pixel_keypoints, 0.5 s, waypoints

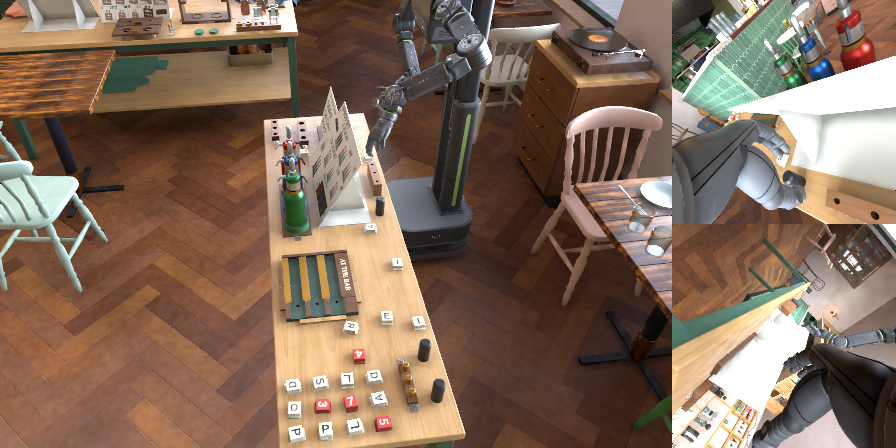R 202 -594 2482, -99 10 -11, 15 66 -74, 81, tips 13 -8 104, 18 87 105, 3 87 105, -11 87 102, -23 85 87. L 141 -265 1961, 0 74 67, 60 -54 59, 44, tips 13 -11 104, 20 -67 105, 6 -68 105, -8 -34 55, -18 -33 50. Base. Camera 1312, -1 -75 -66

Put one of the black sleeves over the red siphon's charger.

R569301500t500499500i500500500m500500500r500500500l500501499 L545410495546445495542458495t500500500i500500500m500500500r500500499l500500500 B500500500
